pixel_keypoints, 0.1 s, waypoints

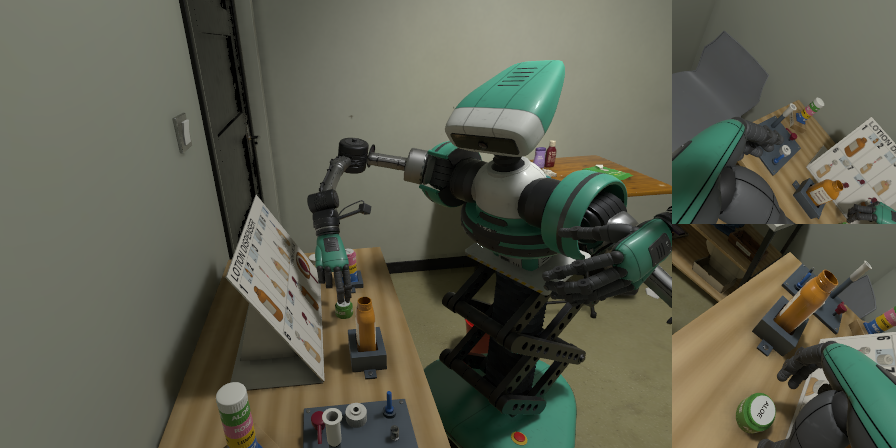R 13 160 993, 7 91 41, 14 40 -91, 61, tips 14 8 124, 24 84 125, 6 85 125, -10 40 66, -21 39 60. L 343 46 620, -71 12 69, 53 -56 64, 96, tips 15 12 123, 21 -106 124, 4 -106 125, -13 -107 122, -28 -104 102. Base. Camera 623, -6 -91 -41

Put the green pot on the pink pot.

R502538504504591501508615508t501502500i500499500m500499500r500500500l499500499 L819534500 B500500500
